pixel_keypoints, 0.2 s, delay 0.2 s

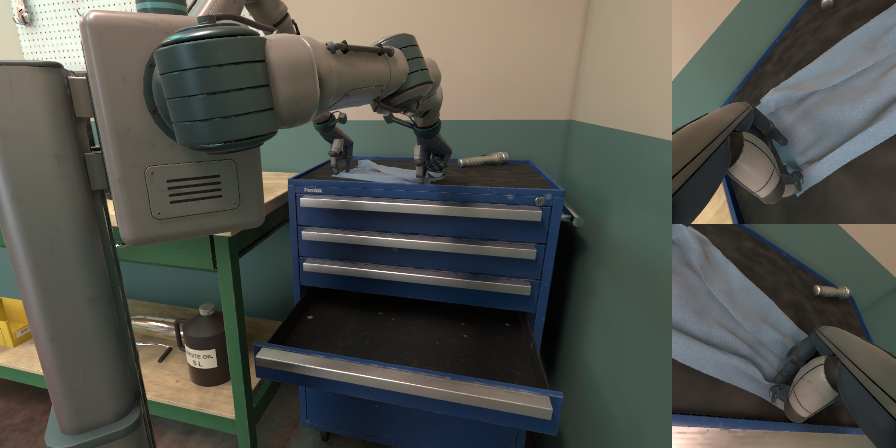R 228 -115 1024, -9 95 29, 60 -18 78, 0, tips 15 32 120, 18 46 118, 7 32 70, -8 29 64, -17 31 56. L 19 -164 1174, 1 96 28, -60 22 -77, 21, tips 15 -20 122, 16 -75 123, 6 -37 87, -9 -32 78, -19 -32 70. Camera 606, -2 -95 -30

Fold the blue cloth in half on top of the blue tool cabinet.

R593366503584436503588435502t503527488i505476485m500500500r500500499l501500501 L505357502502420505508418499t500500500i500500500m500500500r500500500l500500500
